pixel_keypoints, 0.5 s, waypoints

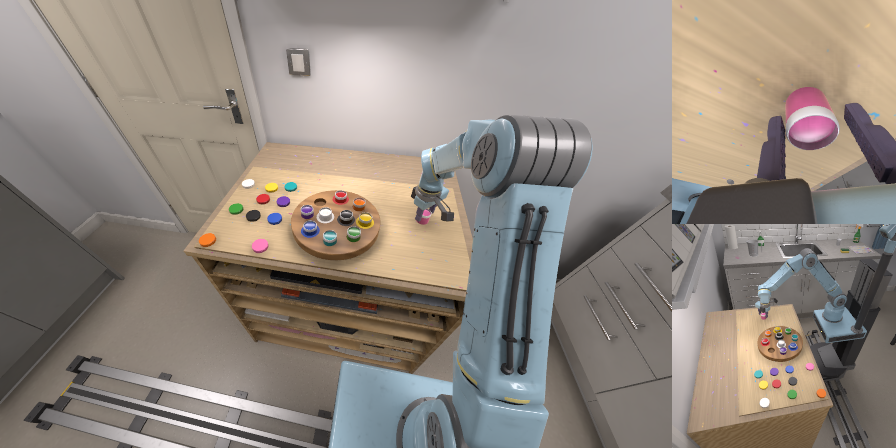R 264 -23 766, 1 68 73, 83 -41 38, 51. Base. Camera 583, 0 -69 -73

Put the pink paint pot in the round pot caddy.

R593442499580489511585485487
